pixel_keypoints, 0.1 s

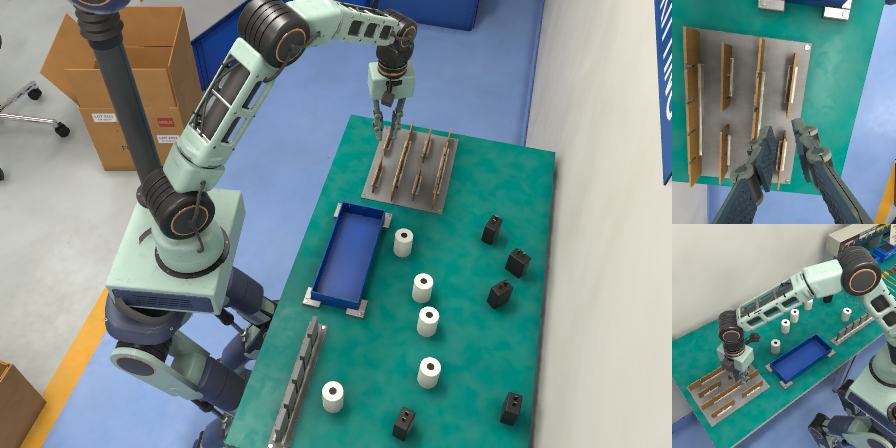R 120 -222 1530, 0 62 79, -99 9 -8, 22. Base. Camera 2000, 0 -62 -79

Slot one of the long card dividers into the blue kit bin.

R559308511564366509546366512 B500500500
